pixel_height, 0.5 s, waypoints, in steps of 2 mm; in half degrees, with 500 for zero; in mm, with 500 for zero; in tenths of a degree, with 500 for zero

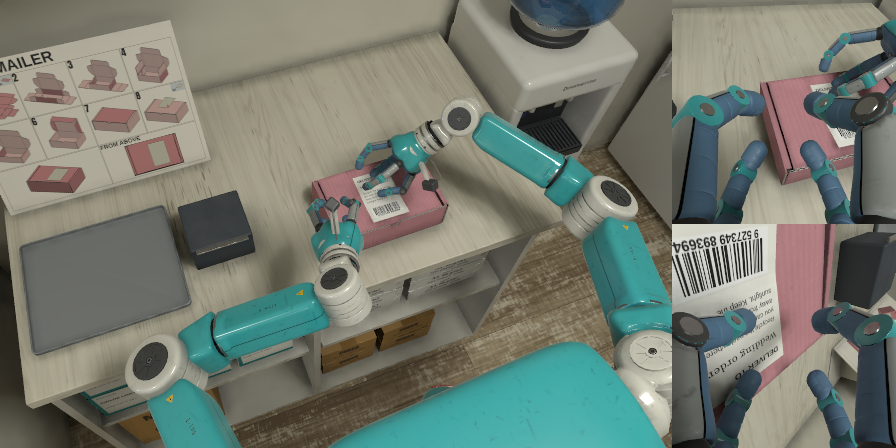R 94 943 686, -72 67 -19, -64 -54 55, 54, tips 0 -34 123, 33 0 123, 0 34 123, -34 0 123. L 18 860 552, -5 40 91, 61 -71 35, 41, tips 0 27 123, 26 0 123, 0 -27 123, -26 0 123. Base. Camera 1901, 2 85 52, 100 -2 0

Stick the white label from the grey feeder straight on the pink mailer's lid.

R371179476501500500506t500494501i501500500m500500500r500500500 L334212520500500500499t500500500i500500500m500499500r500500500 B500500500
